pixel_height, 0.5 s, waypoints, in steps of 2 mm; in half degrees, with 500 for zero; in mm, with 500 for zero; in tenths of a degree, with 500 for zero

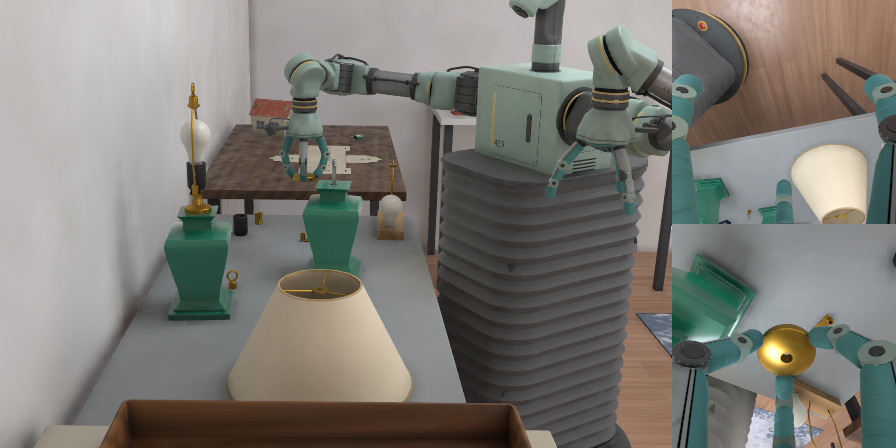R -71 495 1968, 0 100 -1, 2 1 100, 47, tips 0 -29 146, 29 16 146, -28 16 146. L 457 384 1400, 0 100 0, 29 0 -96, 142, tips 0 82 147, 71 -41 147, -71 -41 147. Base. Camera 1421, 0 30 95, 100 -1 0

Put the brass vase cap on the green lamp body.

R325142510501500500485t500515495i480489493m519489492 L599193519500500500500 B500500500
